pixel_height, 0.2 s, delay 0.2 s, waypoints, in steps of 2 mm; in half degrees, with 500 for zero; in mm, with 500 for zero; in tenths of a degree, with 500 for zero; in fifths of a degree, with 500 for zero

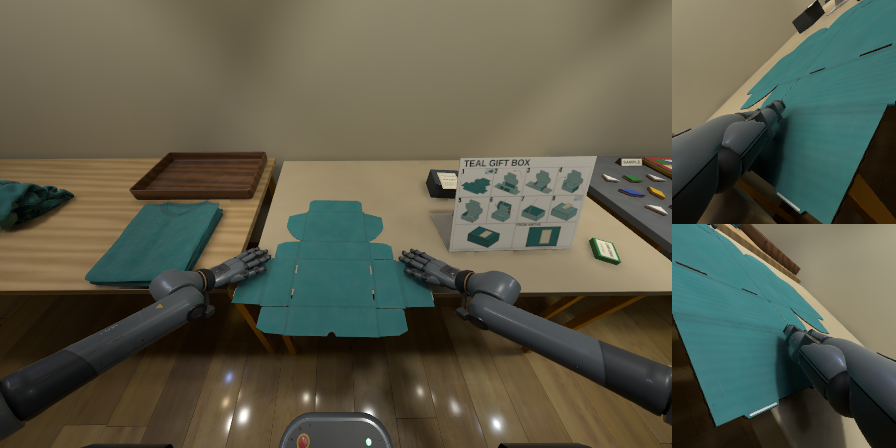R 275 636 370, -14 97 20, -56 -24 79, 29, tips 58 103 74, 33 143 96, 6 153 101, -22 144 97. L -281 635 375, 13 97 21, -55 24 -80, 28, tips 58 -103 74, 33 -143 97, 6 -153 101, -22 -144 97. Base. Head 0 45. Camera 1380, 0 71 71, 100 0 0

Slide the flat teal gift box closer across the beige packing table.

R420268382498500499498t500500500i500500501m500500500r501499501 L250283383499514501498t499499500i500500500m500500502r500501500 B500500500
